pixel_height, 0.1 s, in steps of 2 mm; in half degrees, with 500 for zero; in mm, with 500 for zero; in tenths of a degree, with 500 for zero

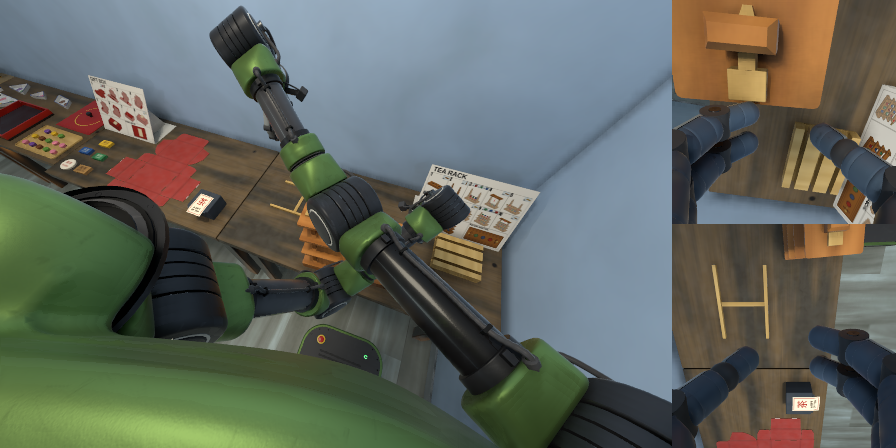R -143 398 533, 0 100 0, -27 0 -96, 34, tips 0 -26 145, 12 25 147, -12 25 147. L 258 627 347, 0 100 0, 28 0 96, 34, tips 0 27 145, 12 -25 147, -12 -25 147. Base. Camera 1720, 0 86 51, 100 0 0

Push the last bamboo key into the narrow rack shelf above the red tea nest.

R283129661500500500499t500501500i500500500m500500500 L412229546500500500501t500500500i500499499m500500500 B500500500
